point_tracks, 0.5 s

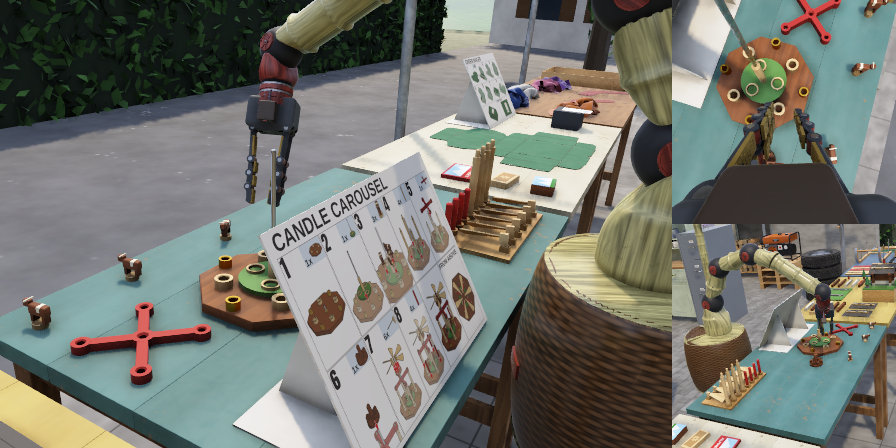R -136 -57 1067, -12 99 -8, -98 -10 16, 32. Base. Camera 500, 5 -93 -38
0: (270.2, 129.2, 1.077)
1: (275.4, 193.6, 1.063)
2: (248.6, 191.0, 1.071)
base: (0.000, 0.000, 0.000)

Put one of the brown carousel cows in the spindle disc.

0: (240.7, 126.3, 1.173)
1: (248.4, 185.9, 1.171)
2: (223.7, 184.0, 1.176)
